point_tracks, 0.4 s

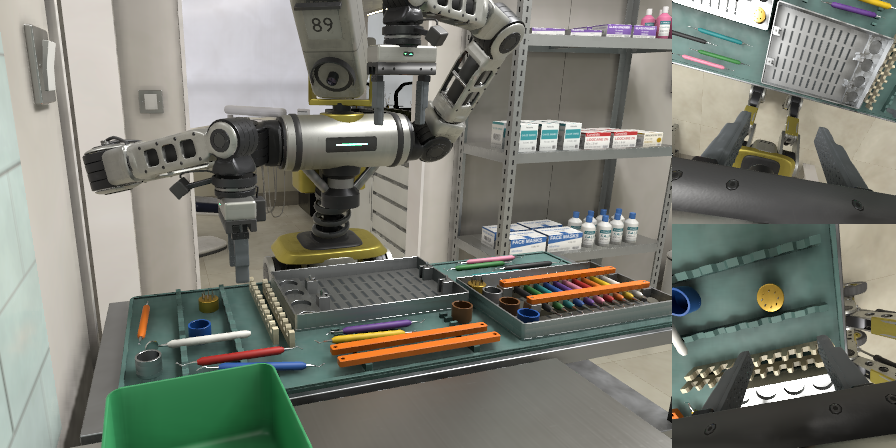R -159 70 860, 0 96 27, -31 -25 92, 70. L 112 -187 931, 0 96 26, -94 9 -33, 70. Base. Camera 370, 0 -96 -27
0: (234.4, 193.8, 0.828)
1: (241.9, 275.3, 0.819)
2: (234.4, 257.1, 0.902)
10: (401.2, 45.3, 0.899)
11: (375.4, 117.4, 0.916)
12: (421.1, 116.4, 0.946)
base: (0.000, 0.000, 0.000)

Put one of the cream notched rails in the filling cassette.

0: (272.4, 213.3, 0.795)
1: (279.2, 295.8, 0.795)
2: (270.3, 279.4, 0.860)
10: (439.1, 88.8, 0.929)
11: (429.0, 157.7, 0.948)
12: (441.7, 155.7, 0.974)
